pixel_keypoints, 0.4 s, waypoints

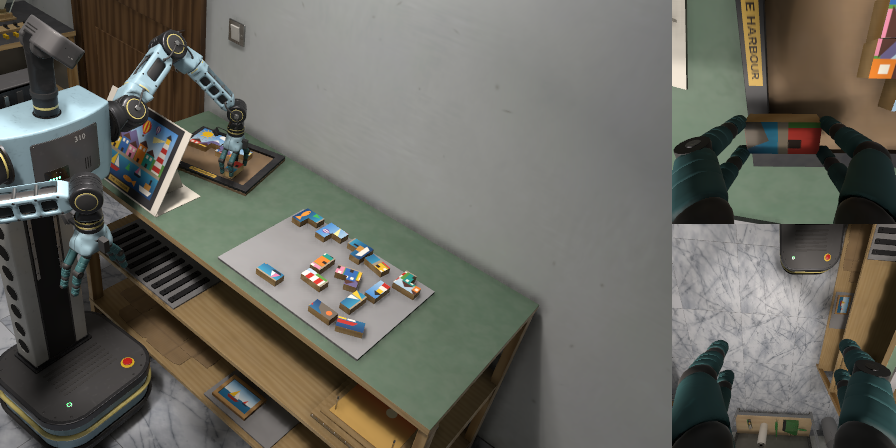R -546 110 1418, -15 79 59, 57 -42 71, 112, tips 19 -66 131, 19 66 131, -19 66 131, -19 -66 131. L -368 -208 2254, -14 79 59, 41 -50 77, 74, tips 19 44 131, 19 -46 131, -19 -46 131, -19 44 131. Base. Camera 1301, 15 -79 -59

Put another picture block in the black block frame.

R255509500235592500283551500 L399369500404405497392420502t500489500i500516500m500516500r500485500 B385507499
